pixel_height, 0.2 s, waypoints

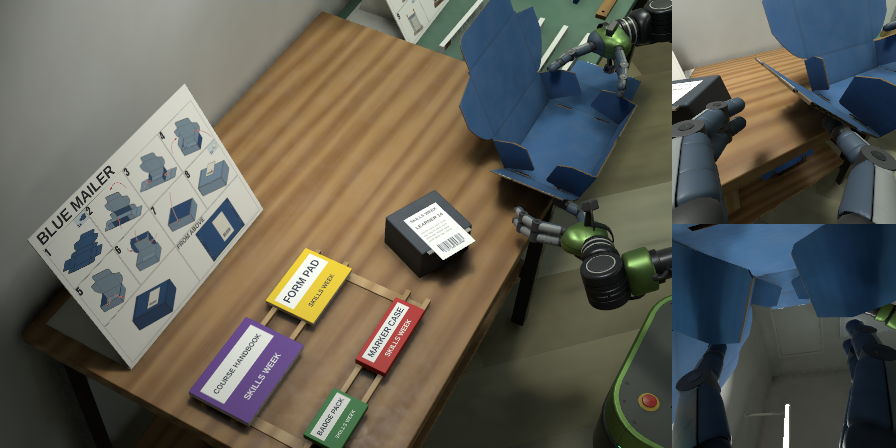R 512 1337 1525, -53 11 -84, 84 -8 -54, 126, tips 0 -75 145, 12 74 147, -12 74 147. L 378 1379 1200, -58 22 79, 82 21 54, 86, tips 0 52 145, 12 -50 147, -12 -50 147. Base. Camera 1444, 0 76 65, 100 0 0

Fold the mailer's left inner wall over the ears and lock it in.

R585082091500500499500t500500501i500500500m500500500 L539210064499499499501t500500500i500500500m500500499 B500500500
